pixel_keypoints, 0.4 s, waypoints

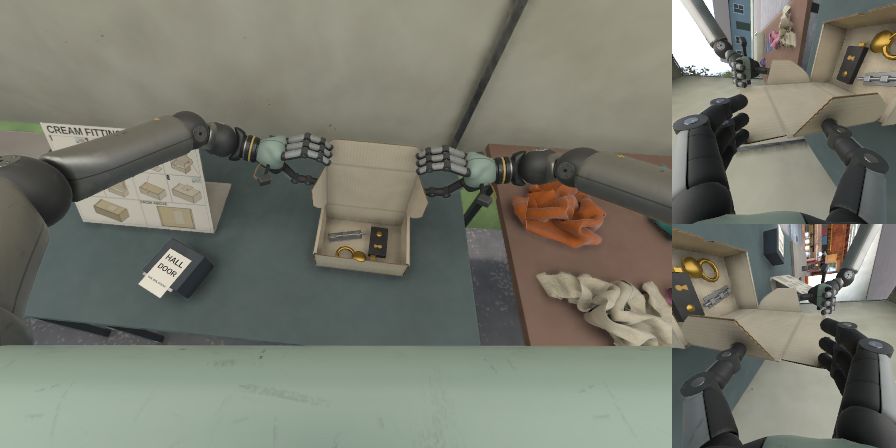R 210 -109 703, -95 5 30, -29 -53 -80, 86, tips 0 -55 145, 23 49 147, 0 49 147, -23 49 147. L -40 -135 718, 95 23 21, -29 48 83, 86, tips 0 54 144, 23 -49 147, 0 -49 147, -23 -50 146. Base. Head 0 60. Camera 1612, 0 -50 -87

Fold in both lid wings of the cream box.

R639439556583444491597408504t500509500i500500500m500500500r500501499 L433410555483430490478392508t500493501i500500500m500500500r500500500 B500500500
